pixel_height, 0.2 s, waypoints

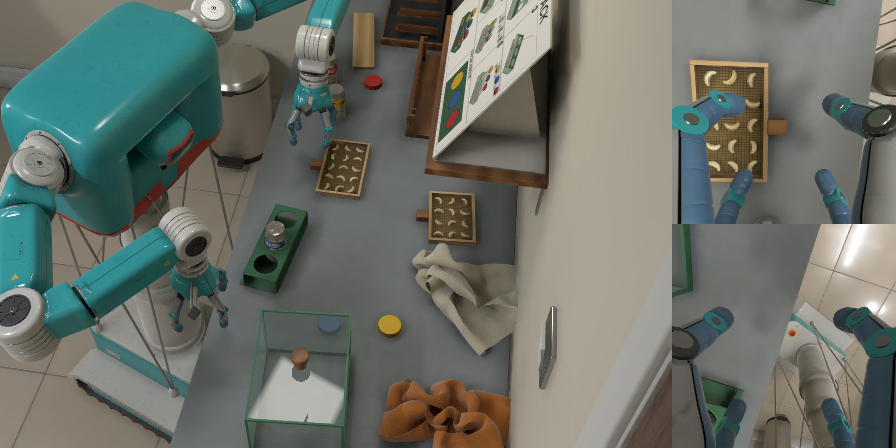R -248 1313 907, 0 100 1, -78 0 62, 100, tips 0 -57 123, 56 0 123, 0 56 123, -57 0 123. L -51 1305 1356, -5 97 -24, -79 -19 -58, 81, tips 0 47 123, 46 0 123, 0 -47 123, -47 0 123. Base. Camera 1419, 0 76 64, 100 0 0

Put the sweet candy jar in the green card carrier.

R200305106500500500499t500501500i500500500m500500500r500500500 L319116114509499498499t500500500i500500500r500500500 B500500500
